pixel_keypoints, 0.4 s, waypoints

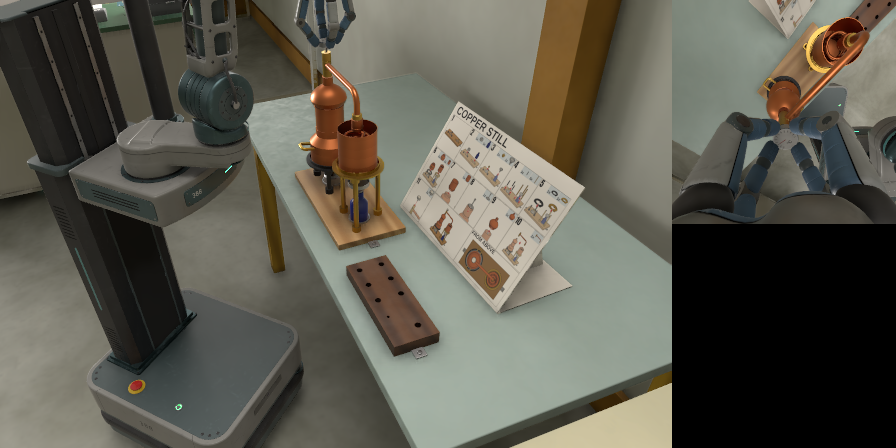R -20 -422 1250, 4 80 60, -96 20 -21, 29, tips 0 -21 157, 23 0 157, 0 27 157, -23 0 158. Base. Camera 1534, -4 -80 -60

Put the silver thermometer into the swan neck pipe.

R487149506497229505483231507t500512495i475503486m499474487r527503485 B500500500
